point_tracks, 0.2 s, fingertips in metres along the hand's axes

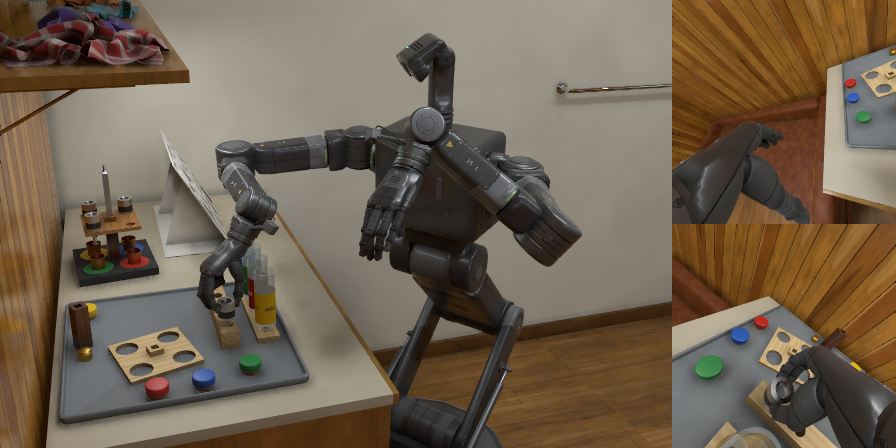R -240 173 1534, 8 97 24, -85 19 -50, 29, tips 15 23 124, 24 68 125, 6 67 125, -9 41 58, -21 41 52. L 88 31 1326, -1 92 38, 59 -30 75, 96, tips 15 12 123, 21 -106 124, 4 -106 125, -13 -107 122, -28 -104 102. Base. Camera 1665, 1 -93 -38
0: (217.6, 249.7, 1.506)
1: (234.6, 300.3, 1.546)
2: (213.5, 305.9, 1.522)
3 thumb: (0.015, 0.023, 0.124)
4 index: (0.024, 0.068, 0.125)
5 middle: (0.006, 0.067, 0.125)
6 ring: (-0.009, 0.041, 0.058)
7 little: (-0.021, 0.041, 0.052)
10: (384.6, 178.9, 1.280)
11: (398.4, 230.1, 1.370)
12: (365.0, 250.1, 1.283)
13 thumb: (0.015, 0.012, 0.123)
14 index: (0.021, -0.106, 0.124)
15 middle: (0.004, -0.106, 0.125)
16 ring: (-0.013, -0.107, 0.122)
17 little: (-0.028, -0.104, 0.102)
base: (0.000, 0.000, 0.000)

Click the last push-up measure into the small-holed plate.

0: (213.7, 228.9, 1.503)
1: (227.3, 281.1, 1.539)
2: (212.2, 284.4, 1.523)
3 thumb: (0.018, 0.050, 0.116)
4 index: (0.022, 0.054, 0.122)
5 middle: (0.006, 0.055, 0.120)
6 ring: (-0.010, 0.041, 0.057)
7 little: (-0.021, 0.042, 0.051)
10: (384.7, 178.8, 1.281)
11: (398.5, 230.0, 1.370)
12: (365.1, 250.0, 1.283)
